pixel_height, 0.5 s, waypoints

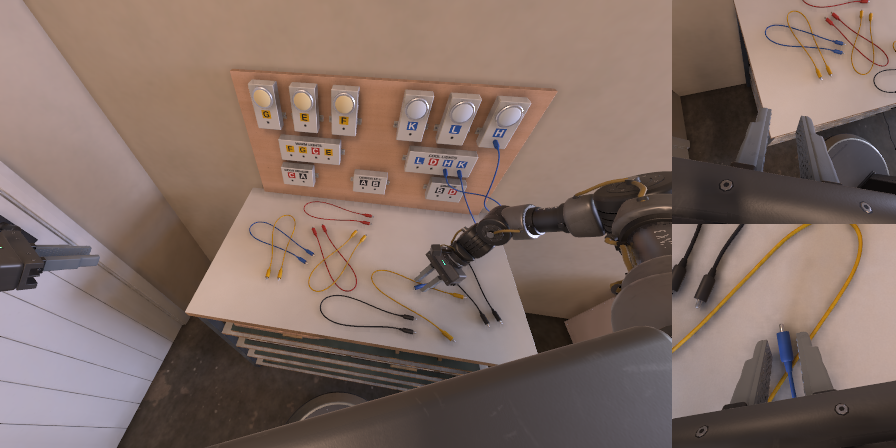R 268 722 363, -53 82 -19, -33 0 94, 25. L -478 410 263, 39 74 54, 82 0 -58, 25. Base. Head -13 50. Camera 746, 0 77 64, 100 0 0

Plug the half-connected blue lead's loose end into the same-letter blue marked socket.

R421283020500500501475 L085255337 B500500500
